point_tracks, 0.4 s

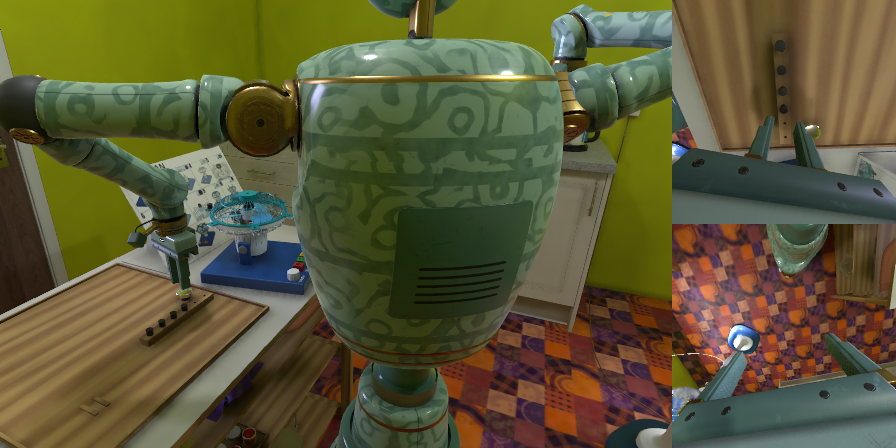R 483 -201 937, -1 92 39, -91 -17 37, 110. L -345 125 936, 1 92 38, -75 -24 61, 29. Base. Camera 573, 0 -92 -38
0: (564.7, 75.1, 0.891)
1: (586.1, 134.9, 0.913)
2: (521.2, 129.9, 0.961)
10: (170.8, 229.5, 0.890)
11: (173.7, 275.8, 0.951)
12: (185.3, 282.9, 0.921)
base: (0.000, 0.000, 0.000)

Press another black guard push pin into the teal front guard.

0: (564.8, 75.2, 0.891)
1: (586.2, 134.9, 0.913)
2: (521.4, 129.9, 0.962)
10: (171.3, 238.0, 0.894)
11: (174.2, 283.5, 0.955)
12: (185.5, 290.9, 0.925)
